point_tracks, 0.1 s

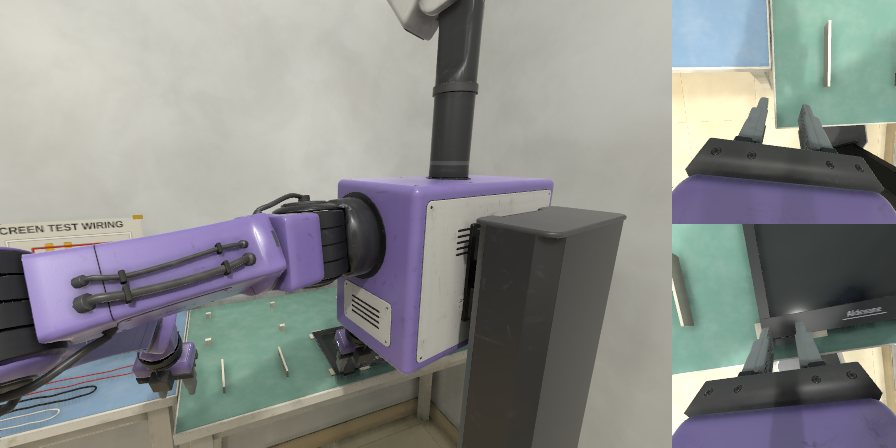R 31 353 783, -17 79 59, 93 -7 37, 33. L -326 337 633, -9 80 60, 98 -3 18, 44. Base. Camera 538, 1 -98 -21
0: (357.1, 334.0, 0.712)
1: (337.6, 363.6, 0.773)
2: (356.5, 358.7, 0.792)
10: (163.0, 354.6, 0.561)
11: (193.8, 384.2, 0.639)
12: (160.6, 388.1, 0.627)
base: (0.000, 0.000, 0.000)

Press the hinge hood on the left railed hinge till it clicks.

0: (356.6, 333.1, 0.713)
1: (337.1, 362.7, 0.774)
2: (356.0, 357.8, 0.793)
10: (163.1, 354.5, 0.562)
11: (193.9, 384.1, 0.639)
12: (160.7, 388.0, 0.627)
